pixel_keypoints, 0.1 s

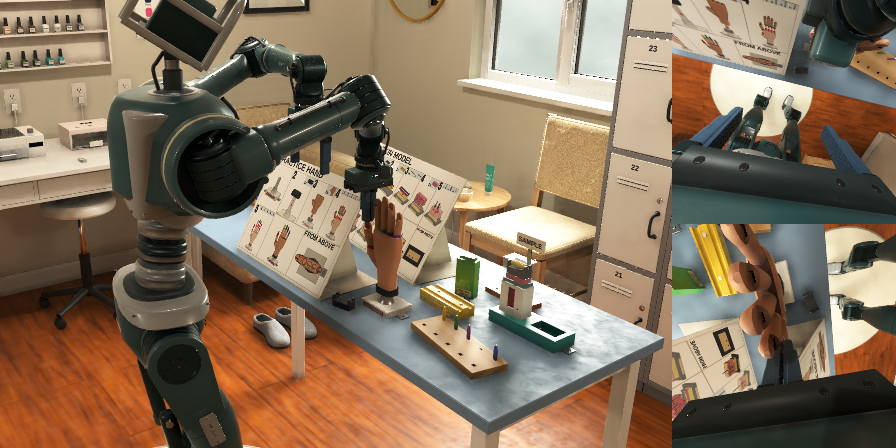R 76 -19 1774, -1 93 36, -82 19 -53, 2. L -60 -137 1676, -1 94 34, 59 28 -76, 110. Base. Camera 806, 1 -94 -35

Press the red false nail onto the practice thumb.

R533416500533486498529489500 L473329501490417500458398500 B500500500
